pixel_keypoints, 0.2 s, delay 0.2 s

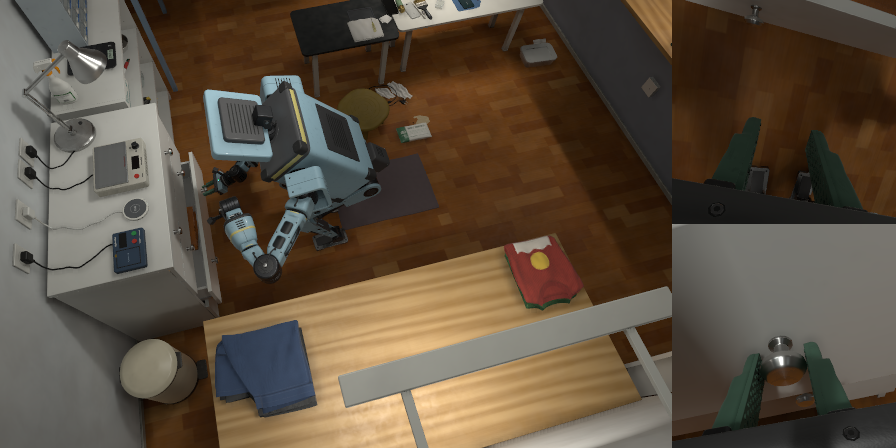R -680 -174 2355, -88 38 29, -23 -87 44, 34. L -463 3 1994, -20 34 92, -24 -93 30, 39. Base. Camera 2414, -1 -44 -90

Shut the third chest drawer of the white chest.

R383437499364452502364447496 L394485500 B500500500
